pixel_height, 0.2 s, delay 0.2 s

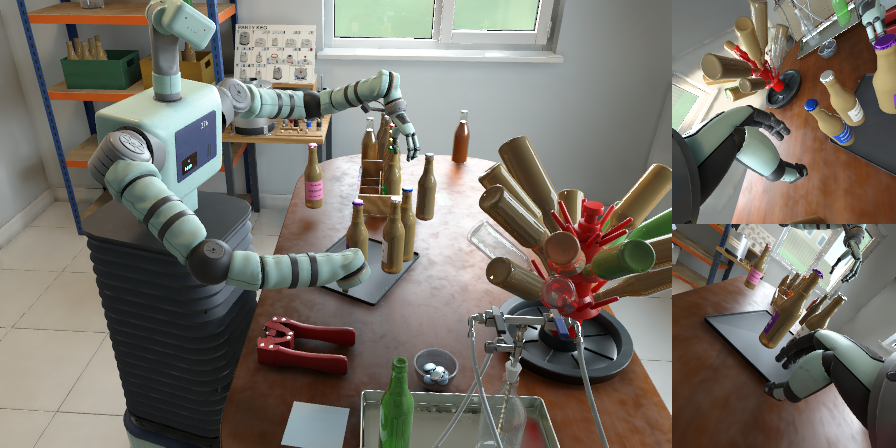R 30 802 1126, -11 95 29, 35 -23 91, 30, tips 12 18 104, 20 61 105, 5 61 106. L 192 609 1495, 0 100 1, -61 -1 79, 46, tips 13 -10 105, 20 -68 106, 6 -69 105. Base. Camera 899, 0 49 87, 100 0 0

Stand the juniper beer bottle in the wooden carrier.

R348283097500500500501t500501500i500499500m500499500 L407172269499507499501t500500499i500500500m500500500 B500500500
